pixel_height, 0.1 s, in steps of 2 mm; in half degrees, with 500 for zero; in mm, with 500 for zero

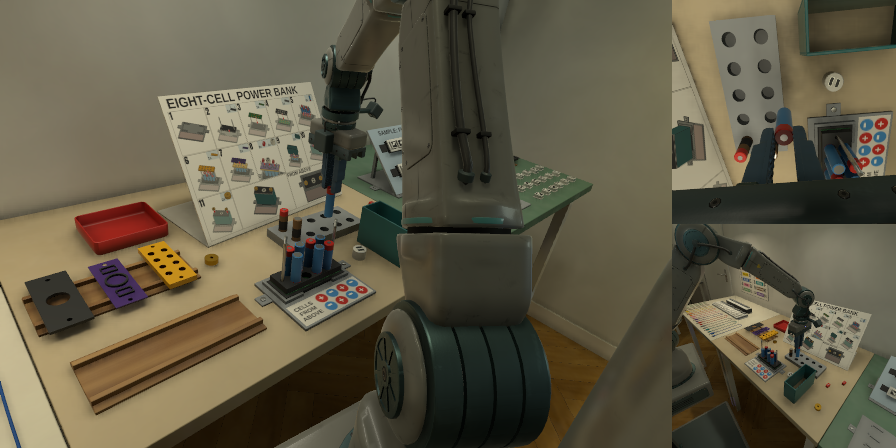R 32 341 784, 1 100 1, 69 0 -73, 17. Camera 1282, 6 48 88, 99 -12 0

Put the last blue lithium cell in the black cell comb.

R326187478499500500483
